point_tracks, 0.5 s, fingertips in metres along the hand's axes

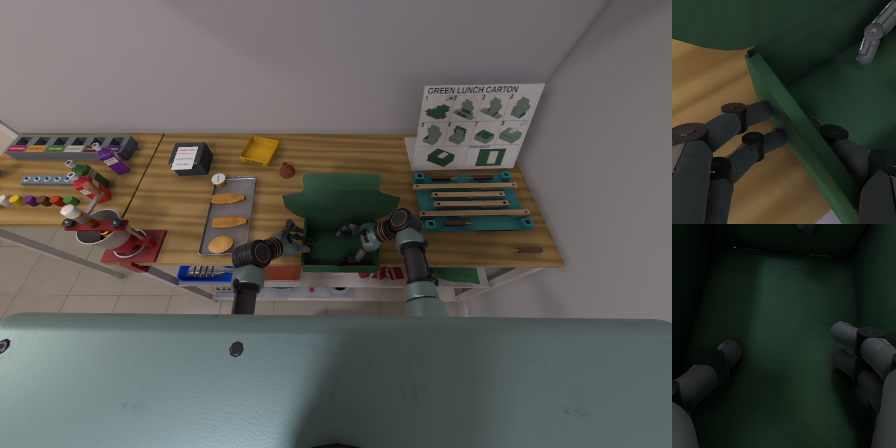R 24 76 799, -72 33 62, -8 -92 39, 70, tips 0 -42 145, 12 43 147, -12 46 147. L -107 43 788, 41 -15 90, 80 54 -28, 14, tips 0 20 142, 12 -16 146, -12 -4 145. Base. Head 1 62. Camera 761, 0 -47 -88
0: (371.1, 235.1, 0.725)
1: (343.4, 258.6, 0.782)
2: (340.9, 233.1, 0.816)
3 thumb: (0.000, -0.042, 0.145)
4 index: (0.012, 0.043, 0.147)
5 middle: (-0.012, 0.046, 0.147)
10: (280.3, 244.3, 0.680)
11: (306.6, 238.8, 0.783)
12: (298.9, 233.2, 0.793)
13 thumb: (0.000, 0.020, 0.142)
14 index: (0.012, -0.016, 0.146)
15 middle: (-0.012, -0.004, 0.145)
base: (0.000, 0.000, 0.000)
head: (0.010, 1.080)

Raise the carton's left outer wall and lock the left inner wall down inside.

0: (370.3, 237.7, 0.734)
1: (343.3, 260.8, 0.792)
2: (340.8, 235.3, 0.826)
3 thumb: (0.000, -0.044, 0.146)
5 middle: (-0.012, 0.043, 0.147)
10: (282.1, 246.9, 0.696)
11: (306.4, 240.9, 0.801)
12: (301.9, 237.5, 0.807)
14 index: (0.012, -0.008, 0.144)
15 middle: (-0.012, 0.002, 0.143)
